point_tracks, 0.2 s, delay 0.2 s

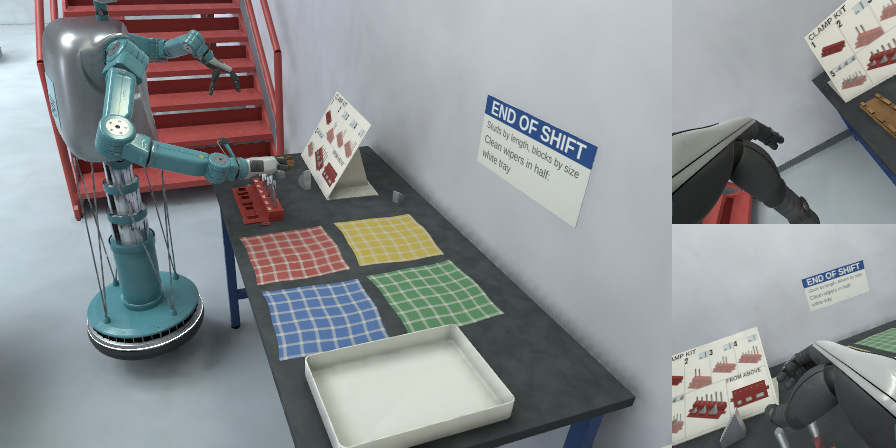R -189 -186 1678, 27 -4 96, 96 -2 -28, 35, tips 15 22 124, 21 72 125, 4 72 126. L -452 -541 2141, -2 87 49, -84 25 -49, 96, tips 15 12 123, 21 -106 124, 4 -106 125. Base. Camera 834, 2 -87 -49
0: (259.9, 162.0, 1.563)
1: (267.4, 165.0, 1.686)
2: (283.4, 164.1, 1.671)
3: (0.015, 0.022, 0.124)
4: (0.021, 0.072, 0.125)
5: (0.004, 0.072, 0.126)
10: (221.1, 59.3, 2.082)
11: (210.0, 91.5, 2.113)
12: (236.9, 87.8, 2.169)
13: (0.015, 0.012, 0.123)
14: (0.021, -0.106, 0.124)
15: (0.004, -0.106, 0.125)
base: (0.000, 0.000, 0.000)

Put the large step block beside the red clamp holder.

0: (269.5, 148.4, 1.590)
1: (271.6, 161.6, 1.711)
2: (289.2, 159.1, 1.702)
3: (0.016, 0.020, 0.124)
4: (0.021, 0.074, 0.125)
5: (0.005, 0.074, 0.126)
10: (221.2, 59.3, 2.082)
11: (210.0, 91.5, 2.113)
12: (236.9, 87.8, 2.169)
